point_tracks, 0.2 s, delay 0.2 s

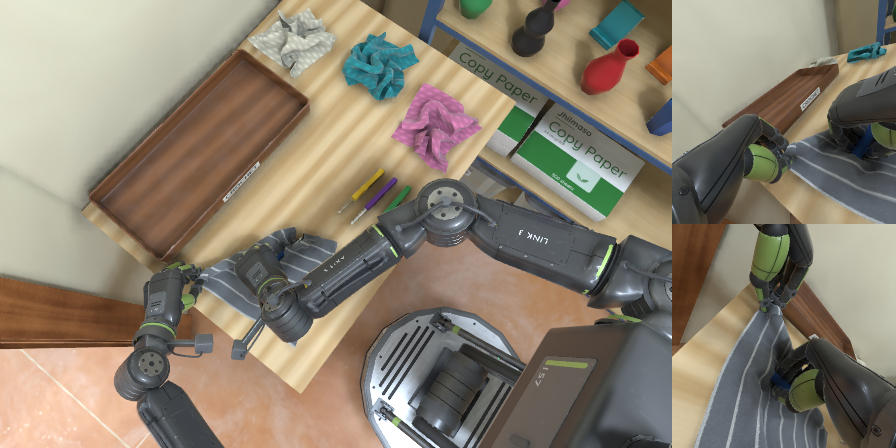R -148 100 921, 7 9 99, -72 -69 11, 14, tips 15 33 124, 21 62 125, 4 62 125, -13 57 121, -28 59 110. L -266 109 884, 23 -8 97, 27 96 2, 0, tips 16 -44 122, 21 -57 125, 4 -54 124, -12 -52 122, -27 -54 109. Base. Camera 933, 1 -25 -97
0: (245.9, 273.8, 0.801)
1: (267.3, 278.6, 0.919)
2: (255.6, 266.9, 0.923)
3: (0.015, 0.033, 0.124)
4: (0.021, 0.062, 0.125)
5: (0.004, 0.062, 0.125)
6: (-0.013, 0.057, 0.121)
7: (-0.028, 0.059, 0.110)
10: (160.1, 293.8, 0.768)
11: (198.7, 284.5, 0.885)
12: (195.9, 274.5, 0.884)
13: (0.016, -0.044, 0.122)
14: (0.021, -0.057, 0.125)
15: (0.004, -0.054, 0.124)
16: (-0.012, -0.052, 0.122)
17: (-0.027, -0.054, 0.109)
base: (0.000, 0.000, 0.000)

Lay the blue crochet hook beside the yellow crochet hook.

0: (246.8, 272.5, 0.798)
1: (265.3, 275.6, 0.916)
2: (258.4, 268.6, 0.919)
3: (0.016, 0.040, 0.122)
4: (0.020, 0.058, 0.124)
5: (0.004, 0.060, 0.124)
6: (-0.013, 0.056, 0.121)
7: (-0.028, 0.058, 0.110)
10: (160.1, 293.8, 0.768)
11: (198.7, 284.4, 0.885)
12: (195.9, 274.5, 0.884)
13: (0.017, -0.051, 0.119)
14: (0.020, -0.051, 0.123)
15: (0.004, -0.053, 0.123)
16: (-0.012, -0.053, 0.122)
17: (-0.027, -0.053, 0.109)
